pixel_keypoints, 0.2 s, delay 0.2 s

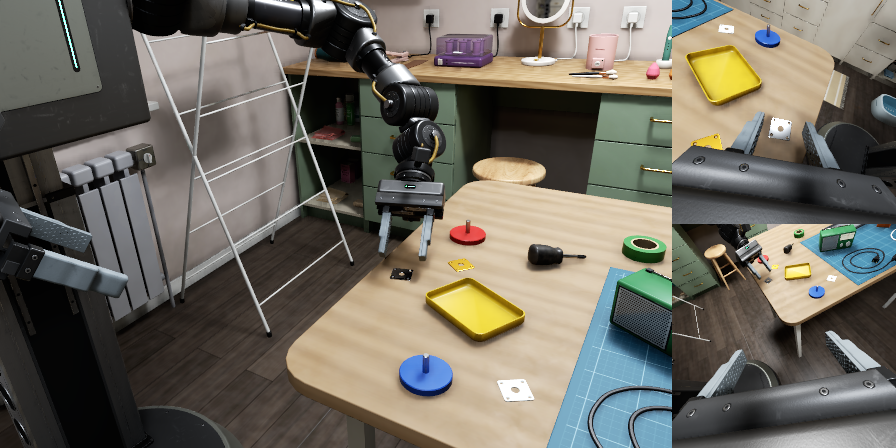R -231 33 500, 65 35 67, 61 29 -74, 110. L 108 43 859, -19 88 -43, -96 -8 27, 54. Camera 454, -6 -90 -43

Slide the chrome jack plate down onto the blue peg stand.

R125481500 L575450499544542499589547500
